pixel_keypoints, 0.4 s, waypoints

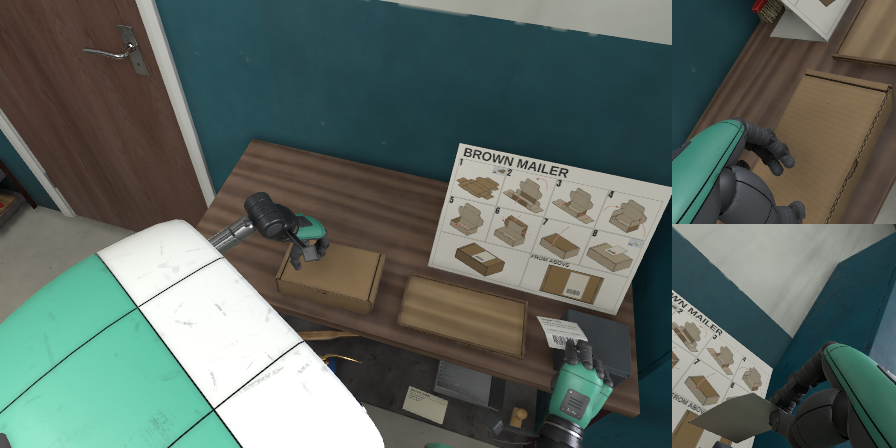R 424 221 840, 45 -41 79, 17 -83 -53, 0, tips 14 38 124, 23 48 125, 7 50 125, -10 43 55, -22 42 51. L -62 76 1011, -12 67 73, -71 46 -53, 33, tips 15 -23 124, 24 -71 125, 6 -71 125, -10 -40 66, -21 -39 60. Base. Camera 1737, -1 -61 -79

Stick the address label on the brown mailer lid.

R660710540673655533678643533t502513495i500497499m499494496r500500500l501499501 L477478514456539515480529511t500500500i500500500m500500500r500501499l500501500 B500500500
